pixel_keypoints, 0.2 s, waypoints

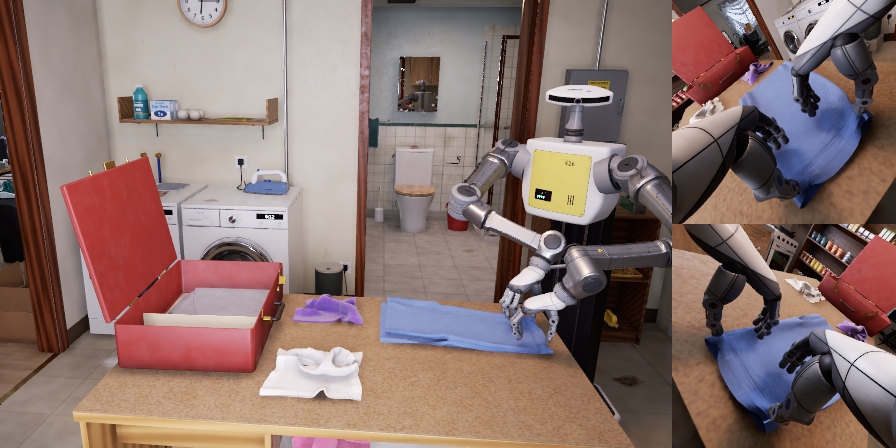R 563 275 1582, 3 98 19, -94 9 -33, 57, tips 13 14 134, 25 87 136, 7 87 136, -11 88 132. L 553 307 1471, 3 94 34, 91 11 -39, 57, tips 13 -14 134, 25 -88 135, 6 -88 136, -11 -88 131. Base. Camera 729, 1 -96 -27

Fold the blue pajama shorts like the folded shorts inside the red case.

R687581500697634501673641499t500500500i500500500m500500500r500500500 L699607501708668503682660500t500500500i500500500m500500500r500500500 B500500500
